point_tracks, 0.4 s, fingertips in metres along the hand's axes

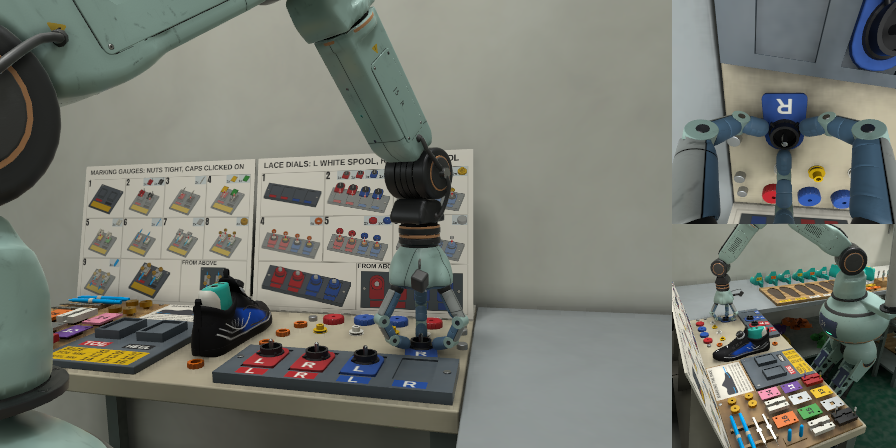R 126 178 773, 3 99 10, -77 -3 63, 38, tips 0 -27 133, 24 13 133, -23 13 133. Base. Camera 265, -4 -99 -10
0: (419.0, 263.6, 0.762)
1: (438.2, 347.8, 0.755)
2: (403.6, 340.7, 0.792)
3 thumb: (0.000, -0.027, 0.133)
4 index: (0.024, 0.013, 0.133)
5 middle: (-0.023, 0.013, 0.133)
base: (0.000, 0.000, 0.000)

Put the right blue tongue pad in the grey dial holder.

0: (419.0, 264.3, 0.762)
1: (434.9, 347.8, 0.759)
2: (406.7, 341.9, 0.789)
3 thumb: (0.000, -0.021, 0.133)
4 index: (0.019, 0.010, 0.133)
5 middle: (-0.019, 0.011, 0.133)
